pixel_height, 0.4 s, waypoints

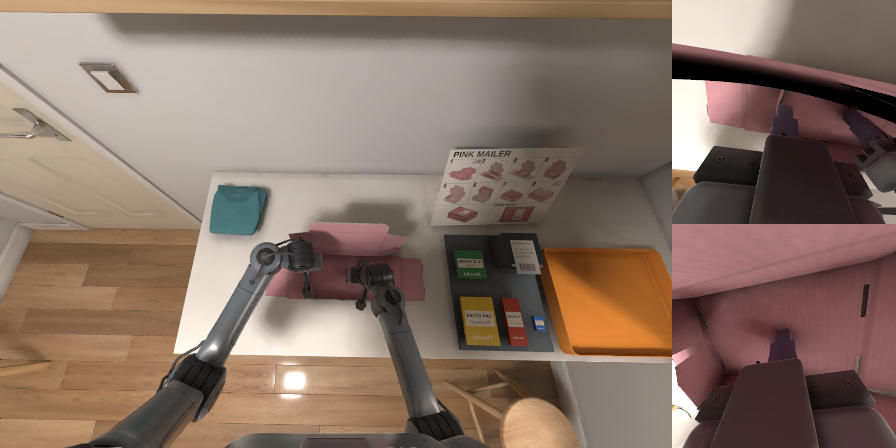R 59 914 164, -25 95 17, 97 26 -1, 0. L -89 839 183, 0 99 11, 100 0 -3, 0. Base. Head 0 69. Camera 931, 0 93 36, 100 0 0

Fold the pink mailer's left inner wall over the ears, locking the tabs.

R353277002499500499500 L285265107495500502501
